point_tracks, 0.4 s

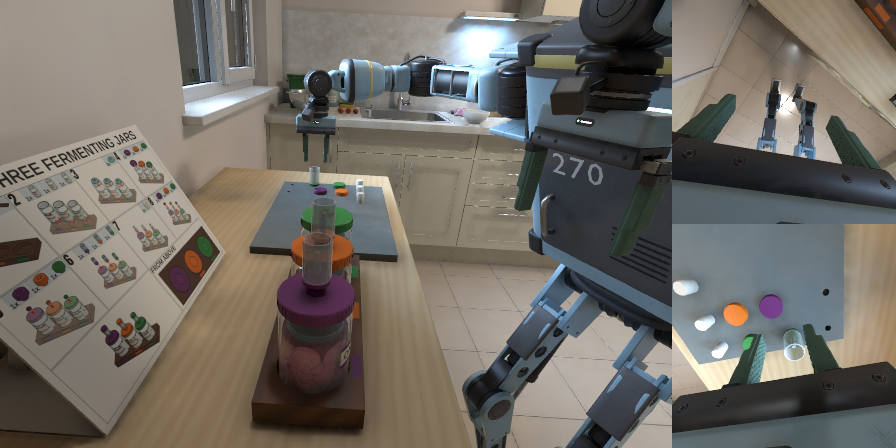R -61 -197 1092, -5 91 40, -100 -6 0, 46. L 259 -5 411, -5 91 41, -37 -40 84, 110. Base. Camera 396, 5 -91 -41
0: (315.8, 115.0, 1.044)
1: (325.7, 157.3, 1.092)
2: (303.5, 156.0, 1.092)
10: (605.1, 106.6, 0.361)
11: (520.7, 198.1, 0.465)
12: (627.2, 244.4, 0.356)
base: (0.000, 0.000, 0.000)

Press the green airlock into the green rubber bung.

0: (315.3, 116.4, 1.093)
1: (324.7, 156.8, 1.142)
2: (303.5, 155.6, 1.142)
10: (605.1, 106.7, 0.361)
11: (520.7, 198.2, 0.465)
12: (627.2, 244.4, 0.356)
